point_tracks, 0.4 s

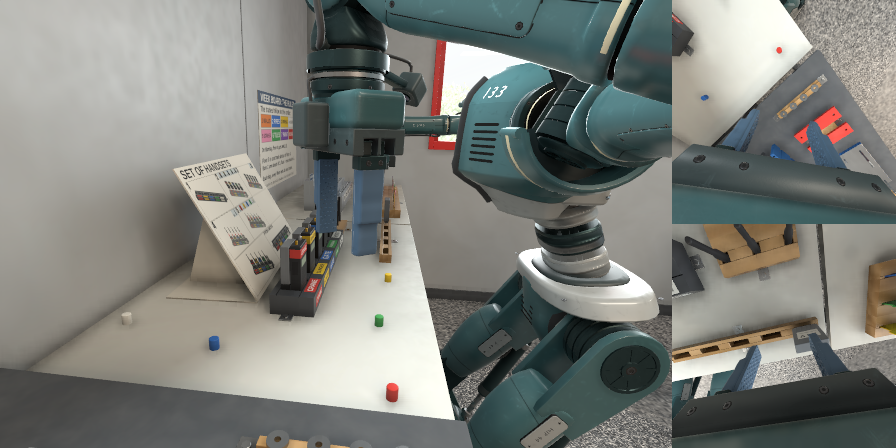R 149 -116 1232, -2 97 26, 14 -25 96, 67. L 7 5 347, -2 97 25, 44 24 -87, 67. Base. Camera 346, 2 -97 -26
0: (381.1, 152.1, 1.201)
1: (378.9, 190.5, 1.190)
2: (379.6, 186.4, 1.274)
10: (346.0, 95.0, 0.316)
11: (366.2, 241.5, 0.309)
12: (323.7, 218.4, 0.384)
base: (0.000, 0.000, 0.000)

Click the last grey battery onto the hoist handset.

0: (387.9, 156.4, 1.241)
1: (385.9, 193.6, 1.231)
2: (386.1, 189.2, 1.314)
10: (346.1, 95.0, 0.316)
11: (366.3, 241.5, 0.309)
12: (323.7, 218.5, 0.384)
